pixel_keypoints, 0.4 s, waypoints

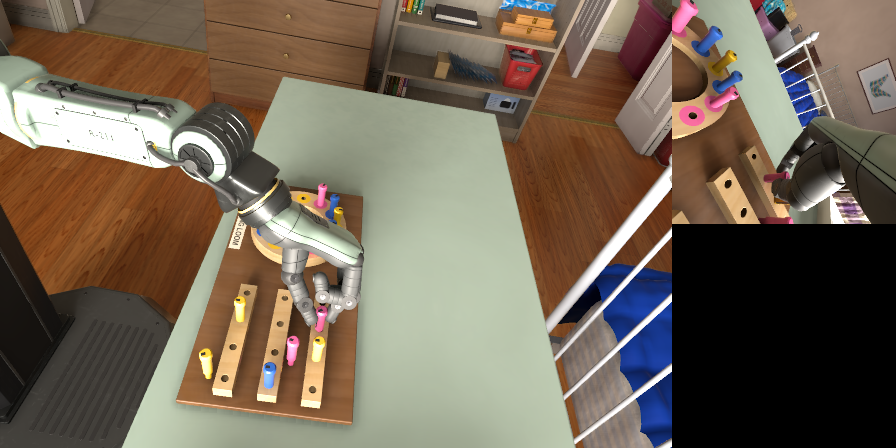R -18 117 616, -1 94 33, 99 -4 16, 0, tips 20 41 148, 22 67 150, 8 52 86, -13 48 76. Camera 582, 13 -70 -70

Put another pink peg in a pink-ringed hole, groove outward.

R481477483478607485492604488t501510498i502490497m500500493r500501495
